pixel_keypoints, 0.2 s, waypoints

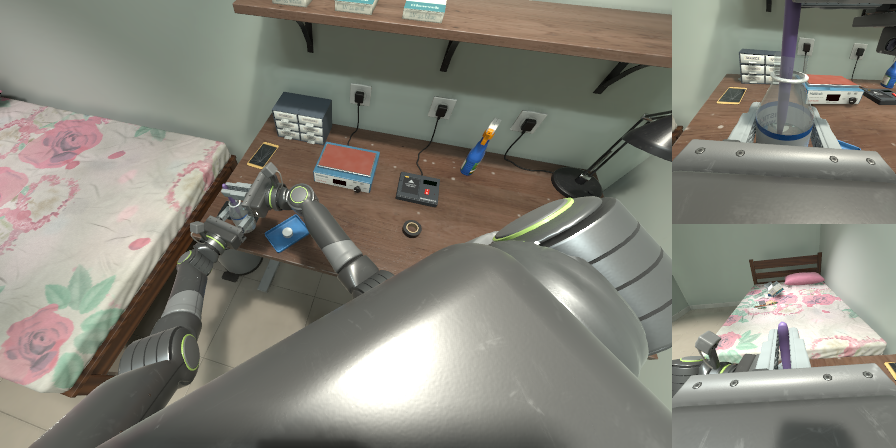R -280 -90 687, -96 -16 22, 25 -82 51, 12. L -277 -46 791, 42 -74 52, 91 36 -22, 56. Camera 776, 0 -53 -85

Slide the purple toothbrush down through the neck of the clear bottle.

R435459508388465495400436520 L382521500417481501399470498
